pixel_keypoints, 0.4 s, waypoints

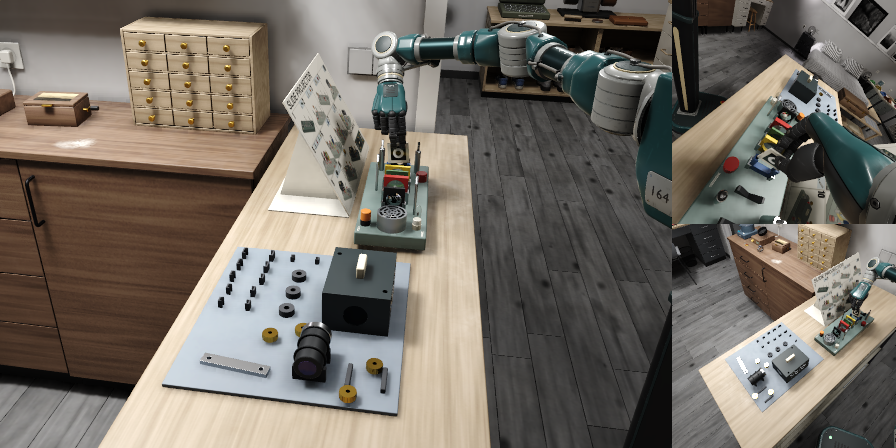R 146 -189 1472, 9 91 40, -12 41 -90, 0, tips 14 39 124, 23 53 125, 5 52 125, -10 43 56, -22 42 51. Base. Camera 695, 2 -87 -49

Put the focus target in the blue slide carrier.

R559305501t501517493i498492497m500491495r500499500l501500500 B500500500
